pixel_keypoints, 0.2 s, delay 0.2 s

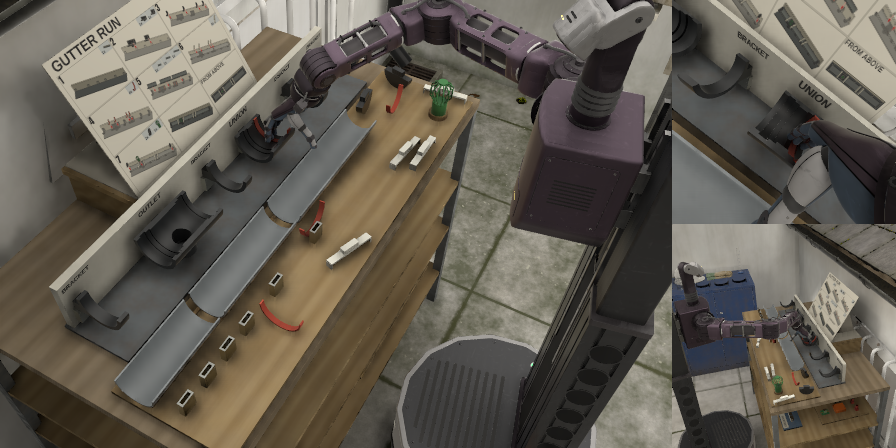R -97 -176 1526, 14 80 58, -86 -19 47, 81, tips 13 -18 99, 17 96 100, 4 97 100, -10 97 98, -23 94 81. Base. Camera 1116, 2 -66 -75

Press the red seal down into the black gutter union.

R447312512477390511439381511t500500500i500500500m499500501r500500500l500500500 B500500500
